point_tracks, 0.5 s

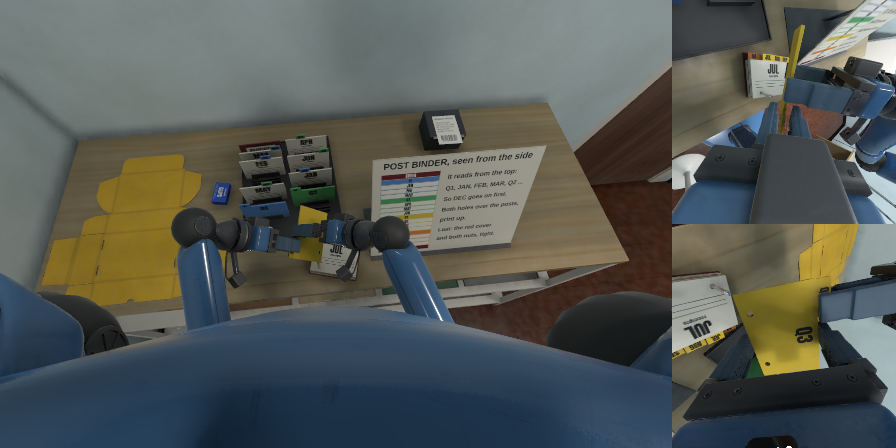R -56 26 748, -72 2 69, -68 -20 -71, 89. L -104 50 708, 67 19 71, 73 -1 -69, 20. Base. Head 0 66. Camera 855, 0 -41 -91
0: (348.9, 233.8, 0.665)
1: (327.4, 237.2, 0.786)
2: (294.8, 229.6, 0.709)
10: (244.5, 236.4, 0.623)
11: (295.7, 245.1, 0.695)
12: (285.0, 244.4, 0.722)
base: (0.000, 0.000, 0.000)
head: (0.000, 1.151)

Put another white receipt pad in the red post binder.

0: (349.6, 233.3, 0.677)
1: (333.3, 245.0, 0.797)
2: (305.2, 224.6, 0.750)
10: (237.7, 202.2, 0.629)
11: (285.2, 215.8, 0.712)
12: (275.6, 213.9, 0.733)
